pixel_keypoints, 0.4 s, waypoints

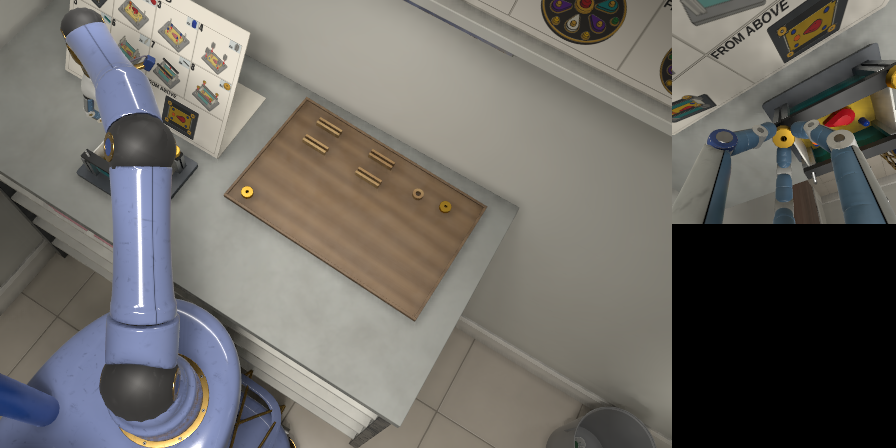R -448 -228 1301, -9 40 91, -1 91 -40, 21, tips 0 -19 146, 16 9 146, -17 10 145. Base. Camera 2079, 7 -40 -91

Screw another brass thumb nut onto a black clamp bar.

R270284505287330502280343507t500511495i487492493m512492494 B500500500
